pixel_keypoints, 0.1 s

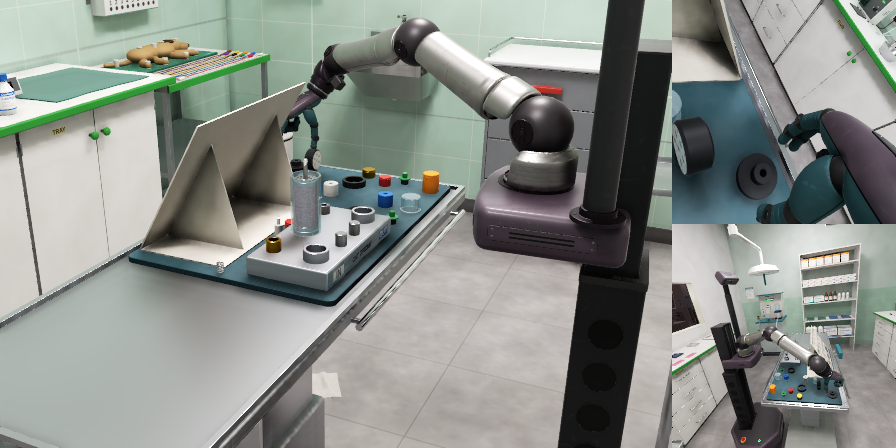R -98 -199 1989, 0 93 37, -97 9 -23, 68, tips 15 5 124, 24 88 125, 6 88 125, -10 40 66, -21 39 59. Base. Camera 635, 0 -93 -37

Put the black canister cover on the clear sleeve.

R458312500478380501441384500t500500500i500500500m500500500l500500500 B500500500
